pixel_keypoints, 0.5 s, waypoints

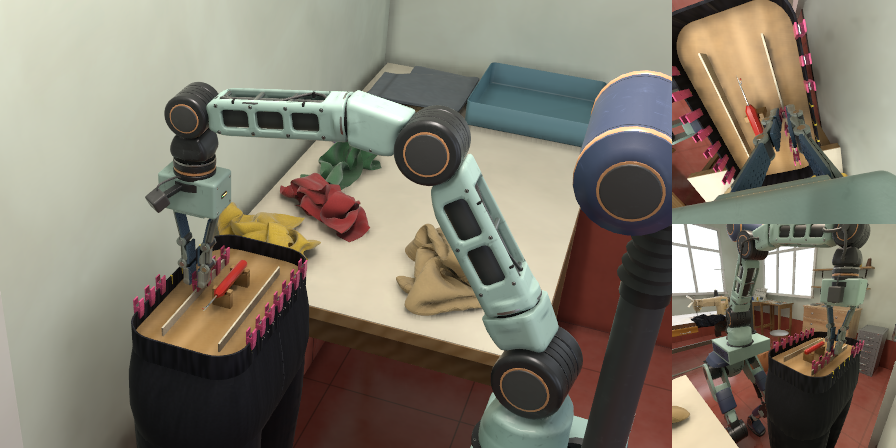R -221 77 1514, -6 86 51, -94 -22 26, 11. Base. Camera 1868, 6 -86 -51

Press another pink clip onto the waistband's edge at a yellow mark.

R336446501343547502331542500 B500500500
